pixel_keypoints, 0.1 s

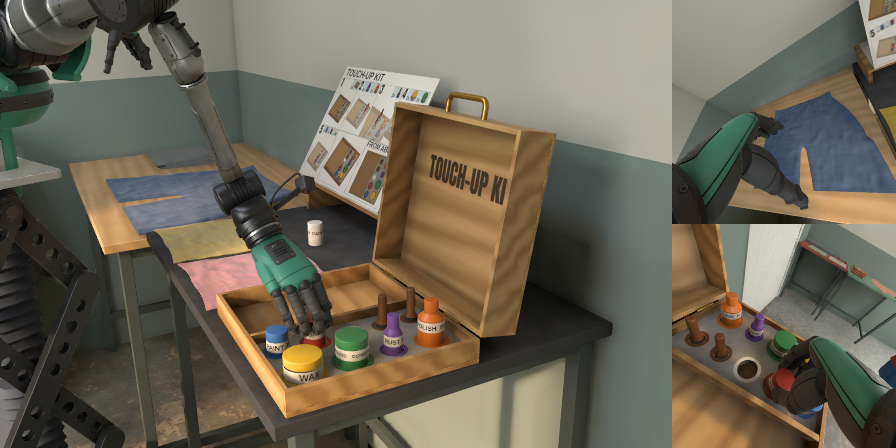R -34 142 995, 25 88 41, 50 25 -83, 27, tips 15 28 124, 21 69 125, 5 70 125, -12 64 122, -27 66 109. L -533 -403 1682, 4 95 31, -67 25 -70, 96, tips 15 12 123, 21 -106 124, 4 -106 125, -13 -107 122, -28 -104 102. Base. Camera 509, -3 -95 -31

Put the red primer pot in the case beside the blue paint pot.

R455541502472636495481647508t501514496i499492498m501493498r500500500l500501500 B500500500
